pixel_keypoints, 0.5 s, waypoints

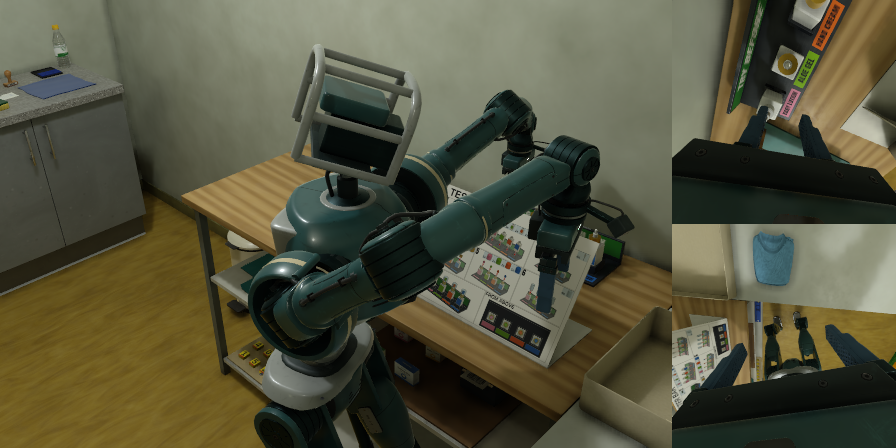R 338 92 1068, 4 86 50, -47 46 -75, 110. L 506 -90 1933, 5 86 50, -59 43 -68, 44. Base. Camera 1073, -4 -86 -50

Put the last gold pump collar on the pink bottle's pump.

R724486500 L663398515662463512659447518 B500500500
